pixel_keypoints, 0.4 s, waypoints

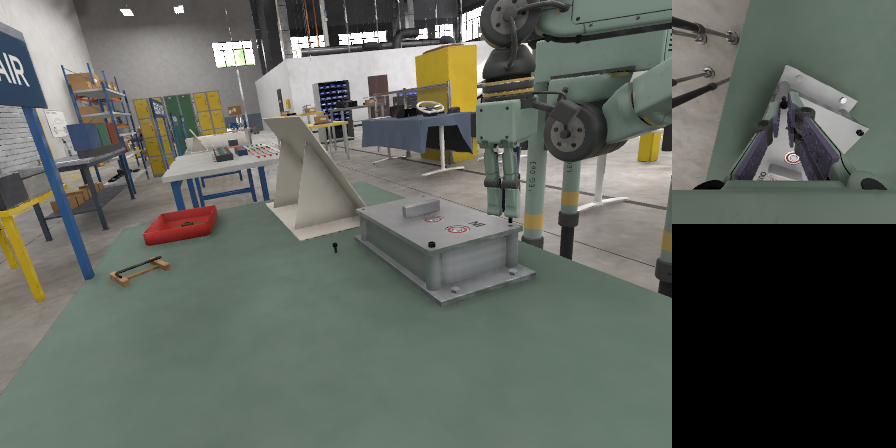R 253 -31 553, 13 94 30, -71 30 -63, 9. Base. Camera 1139, -12 -94 -30

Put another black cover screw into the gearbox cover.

R669352505671472499665477509 B500500500
